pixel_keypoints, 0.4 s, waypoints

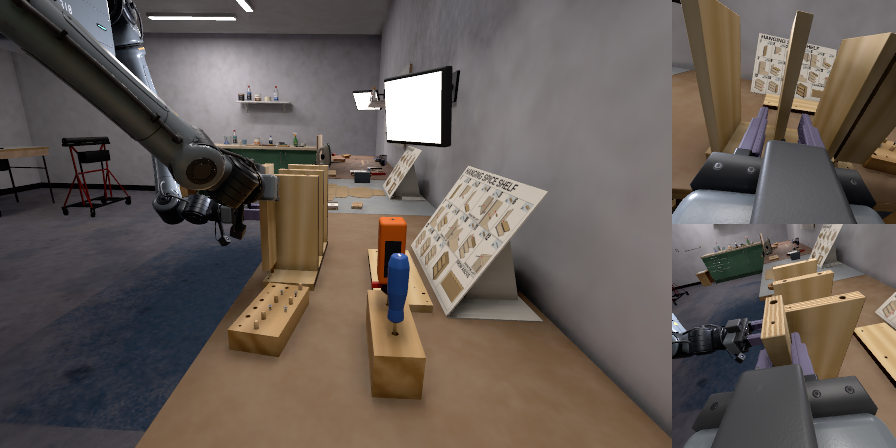R -156 -74 748, 8 -2 100, 100 4 -8, 22. L -183 -32 915, 100 4 -7, -8 28 -96, 45. Base. Camera 1227, 2 -96 -28

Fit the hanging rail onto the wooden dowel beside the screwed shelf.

R414447504427454502436455505 L392479500 B500500500
